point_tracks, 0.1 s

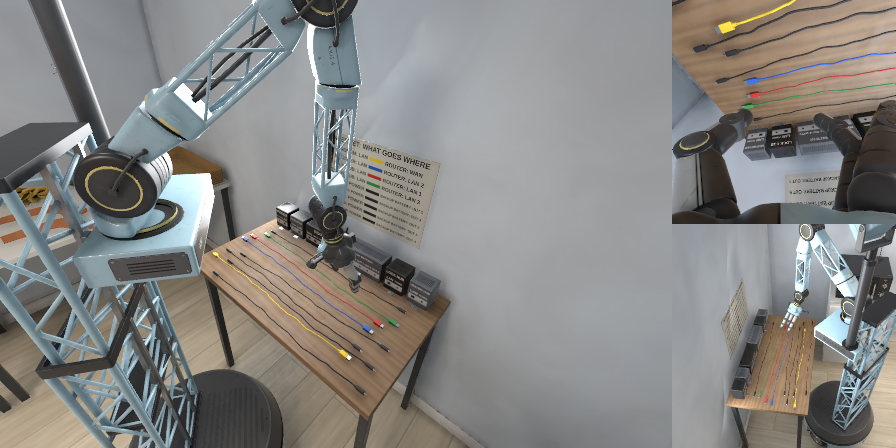R 26 167 974, 17 72 67, -55 -49 67, 84, tips 0 -55 176, 30 122 160, 0 52 178, -30 122 160. Base. Camera 881, 5 -83 -55
0: (336.6, 250.3, 0.893)
1: (352.5, 285.2, 0.939)
2: (334.1, 265.4, 1.009)
3: (0.000, -0.055, 0.176)
4: (0.030, 0.122, 0.160)
5: (0.000, 0.052, 0.178)
6: (-0.030, 0.122, 0.160)
base: (0.000, 0.000, 0.000)

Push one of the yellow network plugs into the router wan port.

0: (337.8, 263.1, 0.892)
1: (347.1, 299.8, 0.931)
2: (339.3, 280.1, 0.998)
3: (0.000, -0.046, 0.172)
4: (0.030, 0.125, 0.157)
5: (0.000, 0.040, 0.168)
6: (-0.030, 0.125, 0.157)
